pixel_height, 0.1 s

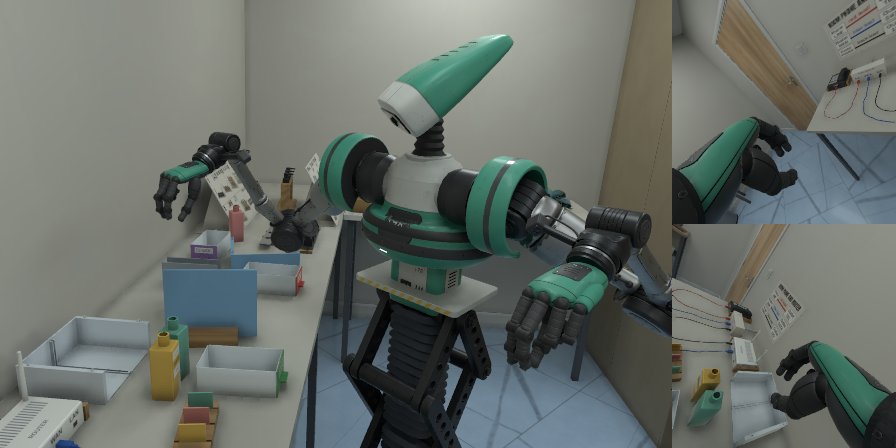R -356 351 1189, -21 94 -26, -58 -34 -74, 26, tips 15 27 125, 24 67 125, 6 67 125, -10 40 66, -21 39 60. L 256 346 601, -26 94 -23, 71 34 61, 26, tips 15 -26 125, 23 -67 125, 7 -67 125, -10 -41 66, -22 -39 59. Base. Camera 719, 1 29 96, 100 -4 0

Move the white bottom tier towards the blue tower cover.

R174213369500500500499t500500500i500500500m500500500r500500499l501500499 L528356373500500500501t500500500i500501500m500500500r500500500l500500500 B504498535
